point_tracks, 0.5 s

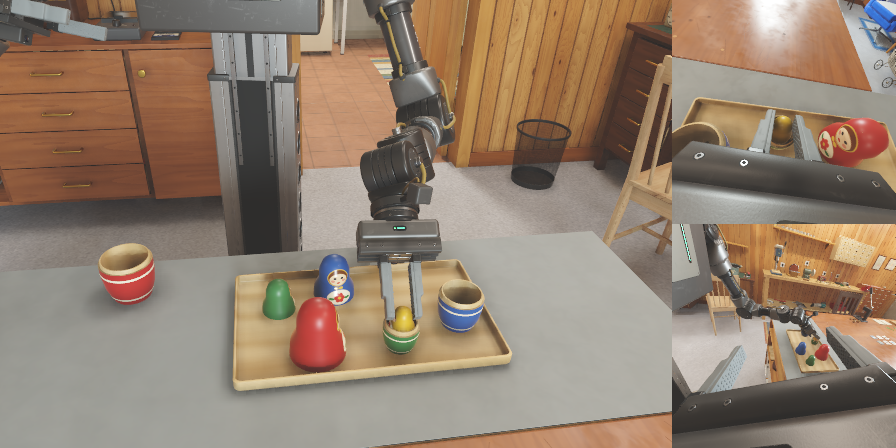R -383 -299 801, 98 20 2, -1 15 -99, 110. L 89 114 707, 4 93 -36, -100 2 -6, 25. Camera 1292, 2 -84 -54
0: (0.3, 7.0, 0.798)
1: (99.0, 32.6, 0.865)
2: (57.2, 13.8, 0.737)
10: (395.2, 224.4, 0.751)
11: (385.4, 309.1, 0.706)
12: (419.0, 308.3, 0.708)

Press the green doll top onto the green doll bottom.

0: (0.4, 6.8, 0.798)
1: (99.0, 32.4, 0.865)
2: (57.3, 13.7, 0.737)
10: (394.9, 221.5, 0.751)
11: (380.2, 306.2, 0.706)
12: (423.6, 305.0, 0.709)
